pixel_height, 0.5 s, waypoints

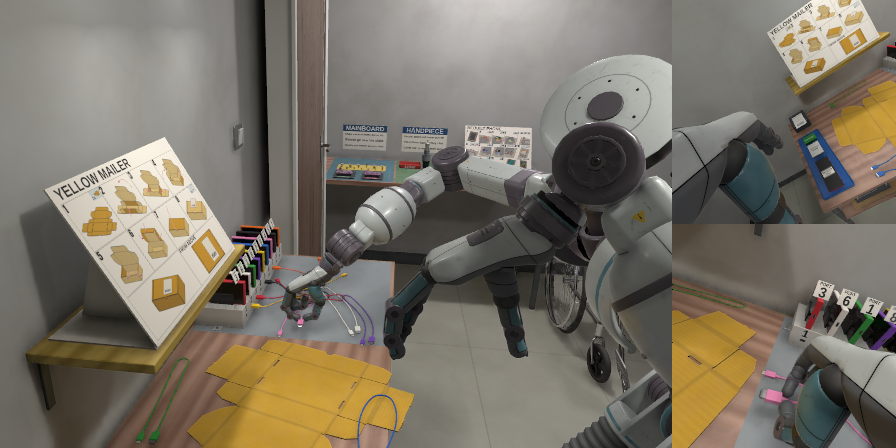R -85 794 1329, -2 97 -25, -98 3 21, 0, tips 23 44 133, 27 72 136, 9 55 82. L 153 346 539, 0 100 0, 100 0 -8, 119, tips 21 14 152, 30 -130 154, 6 -130 154. Base. Camera 825, 1 35 94, 100 -2 0

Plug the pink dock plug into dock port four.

R298301062499544501501t503519490i504480487m500501496 L456340479 B500500500
